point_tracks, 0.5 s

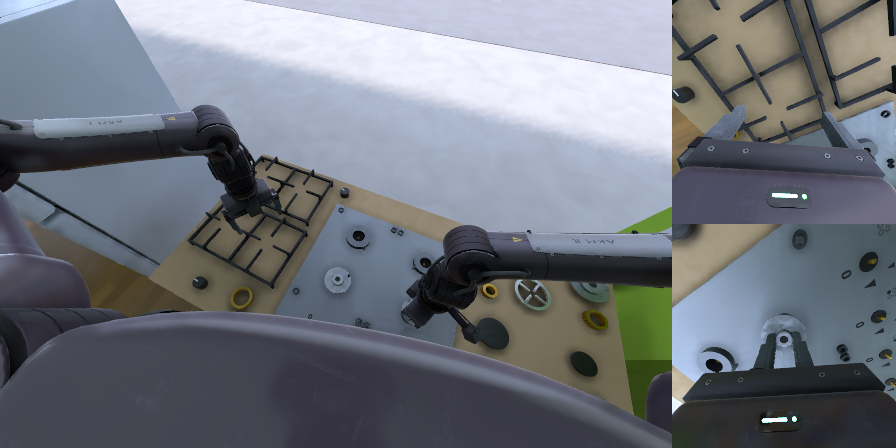R 200 217 581, 0 53 85, -76 56 -34, 23. L -216 -12 649, 0 53 85, 84 -46 28, 110. Base. Head 10 58. Camera 1532, 0 -53 -85
0: (431.0, 297.1, 0.479)
1: (419.8, 303.2, 0.589)
2: (408.8, 315.0, 0.574)
10: (243.9, 191.3, 0.547)
11: (279.3, 208.4, 0.668)
12: (236.2, 229.6, 0.631)
base: (0.000, 0.000, 0.000)
head: (0.174, 1.014)

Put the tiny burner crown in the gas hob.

0: (430.2, 297.7, 0.482)
1: (418.7, 304.4, 0.591)
2: (408.8, 314.8, 0.578)
10: (244.0, 191.4, 0.547)
11: (279.3, 208.5, 0.667)
12: (236.2, 229.6, 0.630)
head: (0.175, 1.014)
